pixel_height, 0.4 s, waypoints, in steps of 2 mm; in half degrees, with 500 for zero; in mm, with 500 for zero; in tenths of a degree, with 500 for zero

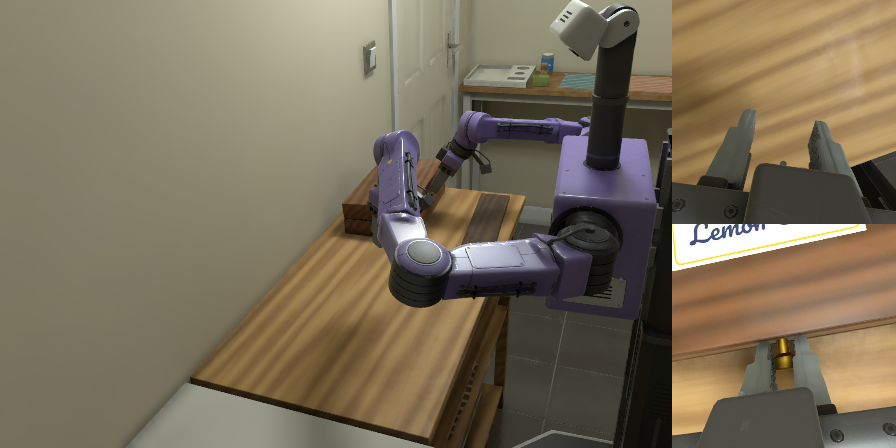R 233 749 1695, -47 86 20, 38 0 92, 20. L 72 671 1263, -9 99 14, 84 0 54, 49. Base. Camera 1642, -3 45 89, 100 7 0

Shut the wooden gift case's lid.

R437188443500499499494 L389235486 B500500500
